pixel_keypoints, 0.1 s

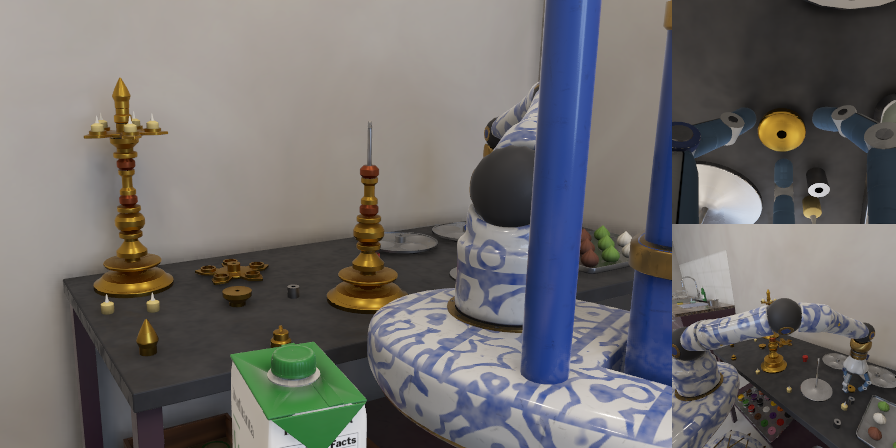R 351 52 1565, -1 97 23, 99 5 -15, 55, tips 0 -35 147, 31 18 147, -31 18 147. Base. Camera 443, 0 -97 -24

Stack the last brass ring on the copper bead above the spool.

R660459501644537500669539502t500511500i491495500m509495500 B500500500
